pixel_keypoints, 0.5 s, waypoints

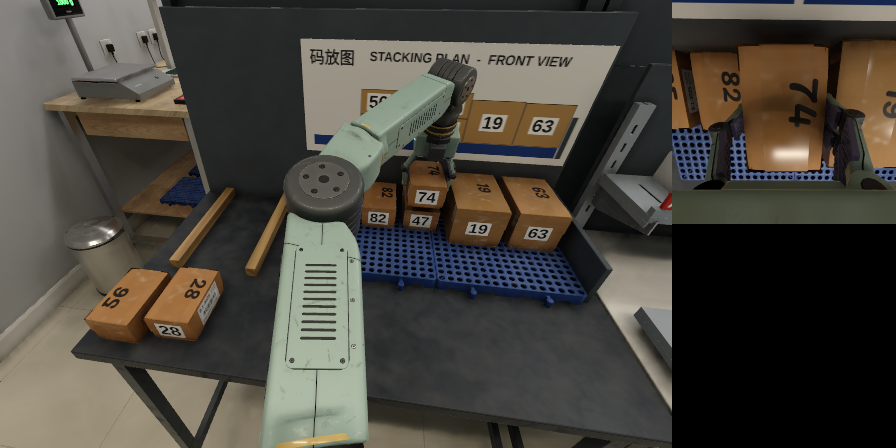R 214 -104 767, 4 61 79, 99 8 -11, 81. Base. Head -1 38. Camera 1353, 0 -79 -61

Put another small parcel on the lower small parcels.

R597379522567436520606439521 B500500500 E499500
